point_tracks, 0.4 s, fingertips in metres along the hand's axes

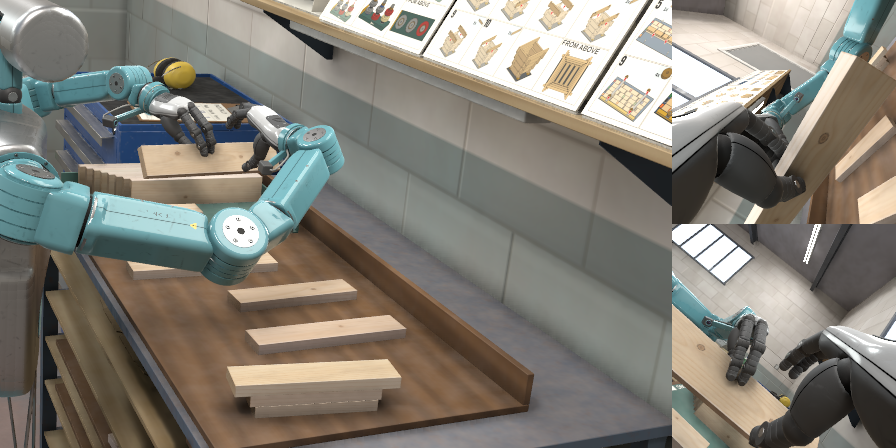R -176 -146 1904, -54 37 75, -31 -92 22, 70, tips 15 4 124, 21 89 126, 4 89 125. L -249 -136 1926, 54 84 4, -54 31 78, 12, tips 15 -30 124, 20 -57 125, 5 -57 126. Base. Camera 696, 10 -95 -31
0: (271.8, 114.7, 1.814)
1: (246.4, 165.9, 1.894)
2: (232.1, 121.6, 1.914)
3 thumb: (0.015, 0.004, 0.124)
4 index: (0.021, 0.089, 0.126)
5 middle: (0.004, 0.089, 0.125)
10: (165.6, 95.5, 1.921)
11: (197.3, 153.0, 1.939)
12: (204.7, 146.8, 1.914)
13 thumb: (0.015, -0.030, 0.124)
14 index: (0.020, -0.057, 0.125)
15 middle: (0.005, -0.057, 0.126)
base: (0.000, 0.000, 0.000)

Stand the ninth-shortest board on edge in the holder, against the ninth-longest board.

0: (257.6, 126.2, 1.816)
1: (240.4, 186.7, 1.881)
2: (224.4, 148.2, 1.919)
3 thumb: (0.015, 0.005, 0.124)
4 index: (0.021, 0.088, 0.126)
5 middle: (0.004, 0.088, 0.125)
10: (170.3, 103.0, 1.997)
11: (196.2, 159.7, 2.026)
12: (200.5, 158.2, 2.009)
13 thumb: (0.016, -0.047, 0.119)
14 index: (0.020, -0.045, 0.121)
15 middle: (0.005, -0.051, 0.123)
